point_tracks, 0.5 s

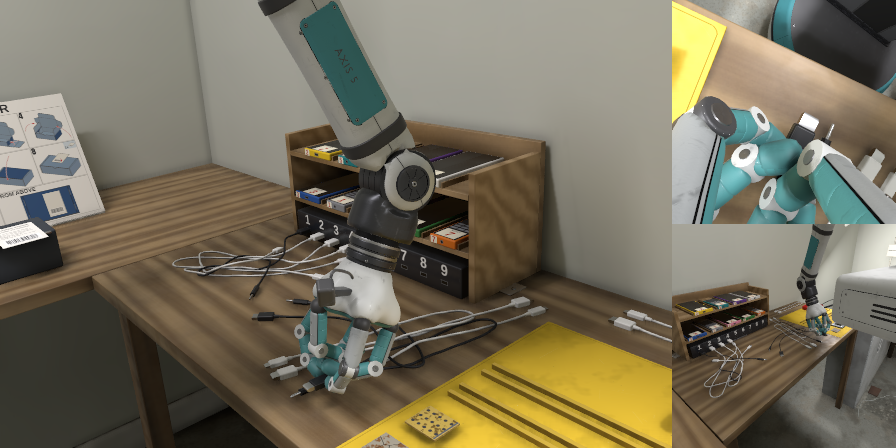R -9 187 763, -31 95 6, -19 -13 97, 13, tips 0 -11 132, -21 7 90, 10 17 131, 13 1 116, 10 -10 115. Base. Camera 459, -7 -94 -34
0: (359.8, 287.1, 0.756)
1: (330.2, 390.0, 0.747)
2: (325.0, 379.5, 0.779)
3: (0.000, -0.011, 0.132)
4: (-0.021, 0.007, 0.090)
5: (0.010, 0.017, 0.131)
6: (0.013, 0.001, 0.116)
7: (0.010, -0.010, 0.115)
base: (0.000, 0.000, 0.000)

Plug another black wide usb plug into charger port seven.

0: (363.4, 273.3, 0.754)
1: (324.1, 367.4, 0.768)
2: (326.1, 361.0, 0.787)
3: (0.000, -0.005, 0.127)
4: (-0.020, 0.007, 0.093)
5: (0.008, 0.011, 0.127)
6: (0.013, -0.005, 0.111)
7: (0.012, -0.005, 0.110)
